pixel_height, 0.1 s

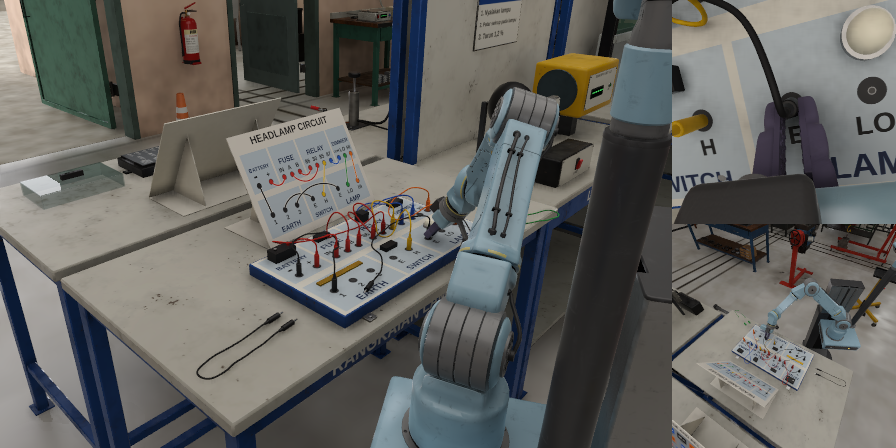R 238 645 1294, -43 82 39, 70 2 71, 10. Base. Camera 666, 0 43 90, 100 0 0

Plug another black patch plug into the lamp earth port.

R429232020499500500490
